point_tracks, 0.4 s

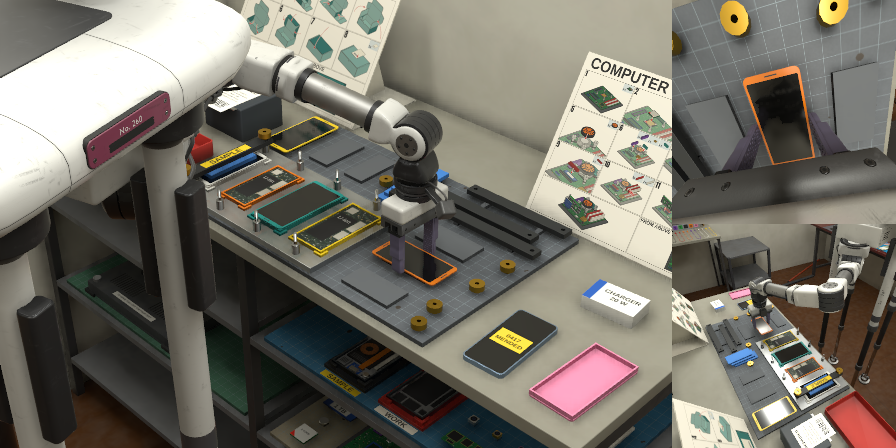R 129 52 1854, 2 85 53, -72 38 -58, 65. Base. Camera 1929, -2 -84 -54
0: (414.3, 192.2, 1.790)
1: (430.3, 244.5, 1.879)
2: (395.3, 265.0, 1.829)
base: (0.000, 0.000, 0.000)

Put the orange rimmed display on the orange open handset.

0: (413.9, 167.7, 1.768)
1: (429.1, 222.0, 1.856)
2: (395.5, 241.5, 1.809)
